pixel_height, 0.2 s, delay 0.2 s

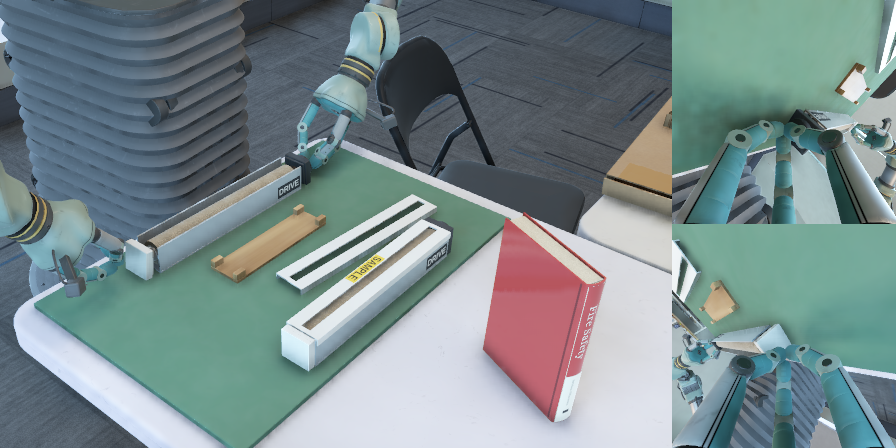R -289 669 876, 40 75 52, -92 33 22, 3, tips 0 -5 147, 8 5 148, -12 7 147. L -23 693 1200, -43 73 -53, 43 -34 -83, 0, tips 0 7 146, 7 -4 147, -6 -4 147. Camera 727, 1 57 82, 100 -2 0

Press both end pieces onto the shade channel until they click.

R120269033503505498497t500500499i495497499m507496499 L312158034500500500501t500497499i496502497m505502497
